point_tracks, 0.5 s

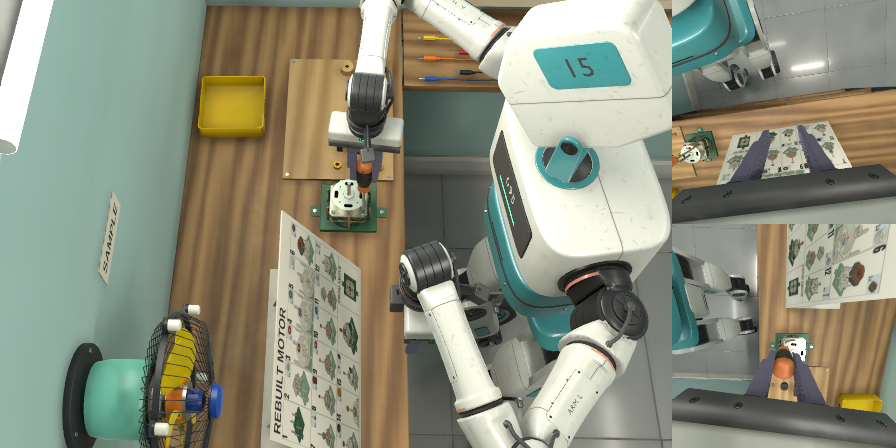R 55 -98 1580, 1 46 89, -99 -12 8, 31. L 128 179 1366, 0 46 89, -2 89 -46, 51. Base. Camera 1578, -1 -46 -89
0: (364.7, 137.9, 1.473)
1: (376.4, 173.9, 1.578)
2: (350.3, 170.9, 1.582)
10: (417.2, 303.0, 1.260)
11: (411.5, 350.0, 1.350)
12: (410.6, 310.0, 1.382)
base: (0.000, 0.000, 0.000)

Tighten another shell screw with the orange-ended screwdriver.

0: (362.7, 136.8, 1.476)
1: (364.4, 180.1, 1.573)
2: (358.2, 162.3, 1.592)
10: (417.0, 303.1, 1.260)
11: (411.4, 350.1, 1.350)
12: (410.5, 310.0, 1.383)
